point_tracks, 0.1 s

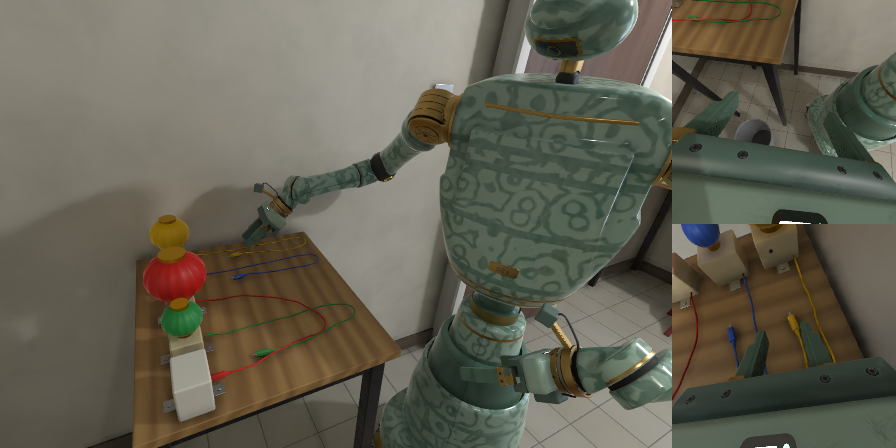R -259 44 1040, -72 69 6, -35 -43 83, 42. L 269 252 621, -55 29 79, 83 5 56, 110. Base. Camera 584, 6 -89 -45
0: (276.0, 209.6, 1.033)
1: (248.5, 243.0, 1.014)
2: (245.5, 233.1, 1.066)
10: (559.6, 369.1, 0.527)
11: (508.7, 360.2, 0.658)
12: (465.1, 373.4, 0.585)
base: (0.000, 0.000, 0.000)

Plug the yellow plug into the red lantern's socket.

0: (275.8, 207.7, 1.049)
1: (248.7, 240.4, 1.030)
2: (245.9, 230.8, 1.082)
10: (559.6, 369.2, 0.527)
11: (508.7, 360.3, 0.658)
12: (465.1, 373.6, 0.585)
